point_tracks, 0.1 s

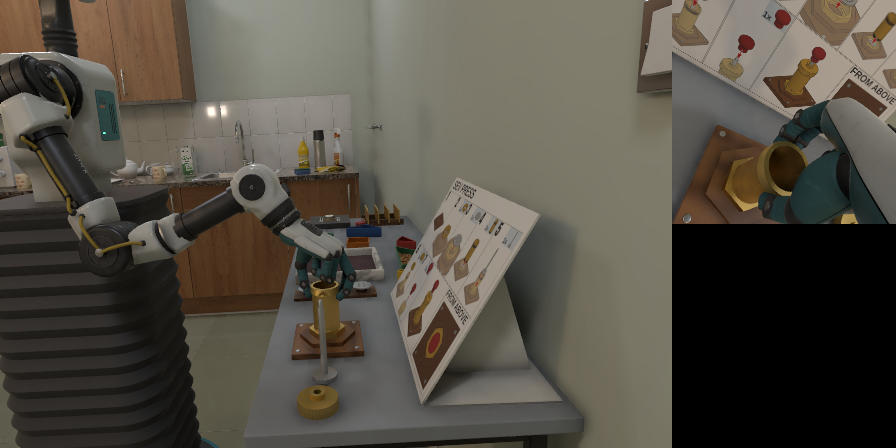R -20 120 807, 5 97 22, 99 -2 -15, 41, tips 16 18 124, 24 75 126, 6 75 125, -10 42 56, -22 42 51. Base. Camera 383, -5 -98 -21
0: (319.7, 224.9, 0.780)
1: (307.1, 290.0, 0.811)
2: (340.8, 290.1, 0.802)
3: (0.016, 0.018, 0.124)
4: (0.024, 0.075, 0.126)
5: (0.006, 0.075, 0.125)
6: (-0.010, 0.042, 0.056)
7: (-0.022, 0.042, 0.051)
base: (0.000, 0.000, 0.000)

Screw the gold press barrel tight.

0: (320.4, 224.7, 0.780)
1: (313.6, 287.9, 0.819)
2: (334.4, 292.4, 0.792)
3: (0.016, 0.036, 0.121)
4: (0.023, 0.066, 0.124)
5: (0.006, 0.066, 0.123)
6: (-0.011, 0.042, 0.057)
7: (-0.021, 0.042, 0.052)
